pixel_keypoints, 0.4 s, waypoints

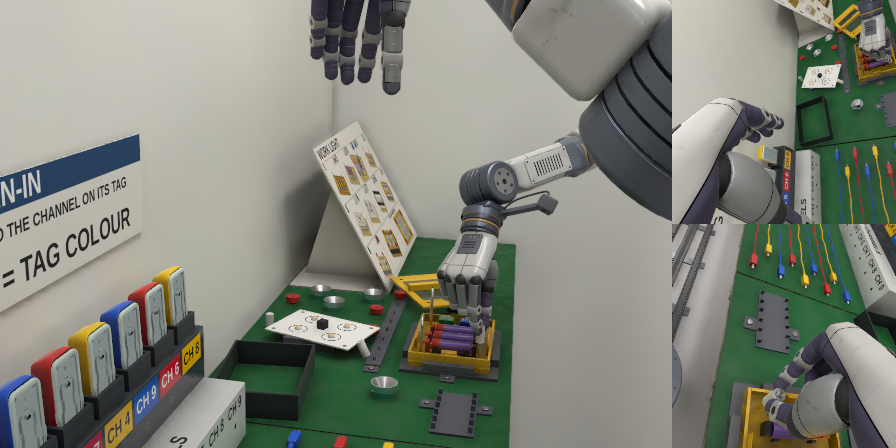R 219 152 1256, 10 98 17, -54 20 -82, 1, tips 15 35 124, 16 58 126, 7 44 65, -10 42 57, -22 41 52. L 35 -138 768, -2 97 25, 22 25 -94, 96, tips 15 12 123, 21 -106 124, 4 -106 125, -13 -107 122, -28 -104 102. Base. Camera 538, 2 -97 -25

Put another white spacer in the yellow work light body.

R635564506643675505638680508t501508498i501492498m500500501r500499501l500500500 L541108500 B500500500
